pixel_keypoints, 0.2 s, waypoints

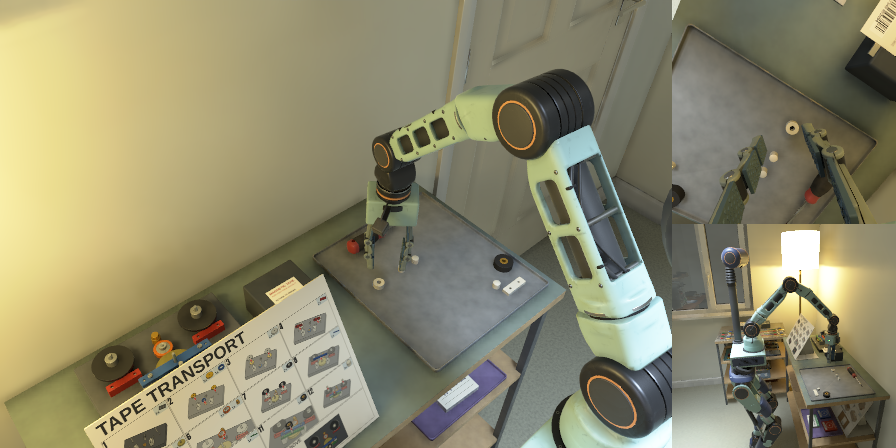R 104 71 1290, -1 71 70, -100 -5 4, 52. Base. Camera 1056, 0 -72 -70

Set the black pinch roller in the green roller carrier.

R579484513591550510556544513
